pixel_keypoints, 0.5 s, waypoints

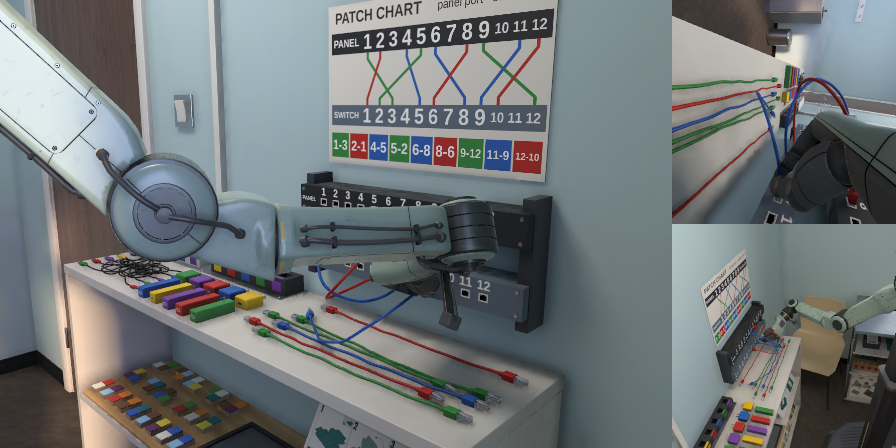R 132 104 930, 40 38 83, -88 -10 47, 0, tips 21 46 148, 22 64 150, 8 52 81, -13 49 72. Base. Camera 411, 0 -98 -20

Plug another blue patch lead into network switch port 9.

R567555522594591520582588520t504536482i508463479m500501496r500501496 B500500500
